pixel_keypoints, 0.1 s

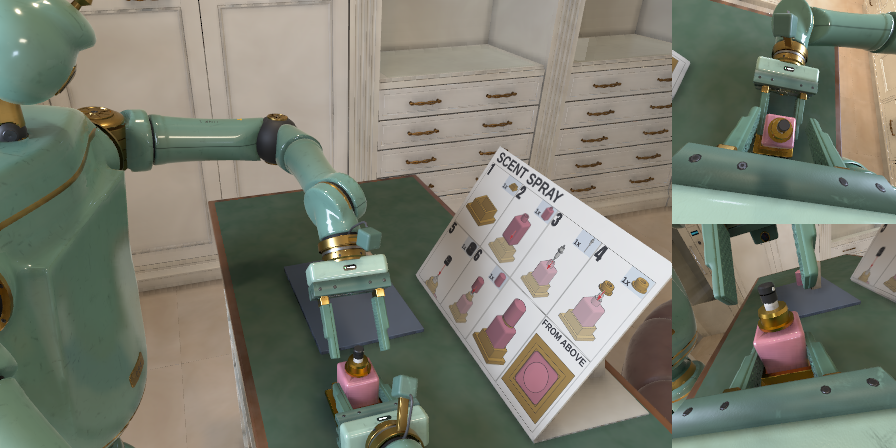R 33 238 801, -27 -27 92, 96 -14 24, 50. L 32 169 768, 16 96 -24, -97 11 -21, 60. Base. Camera 639, -1 -87 -49

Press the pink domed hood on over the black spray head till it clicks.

R551822500502750501541737498 L508554500495686501548673499 B500500500
